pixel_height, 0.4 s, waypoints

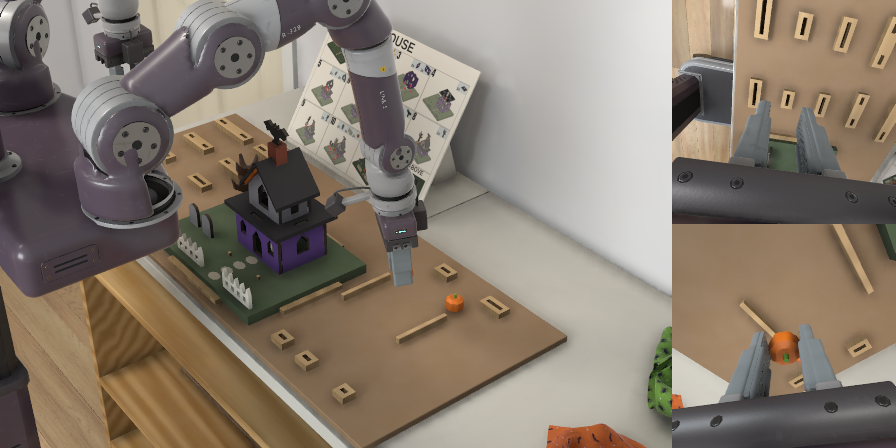R 83 991 1409, 10 99 5, -14 -3 99, 30. L -394 893 1844, 0 100 0, 80 0 60, 28. Base. Camera 1107, -1 54 84, 100 2 0

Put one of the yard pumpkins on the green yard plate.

R303244143500458501494 L129093214 B500500500
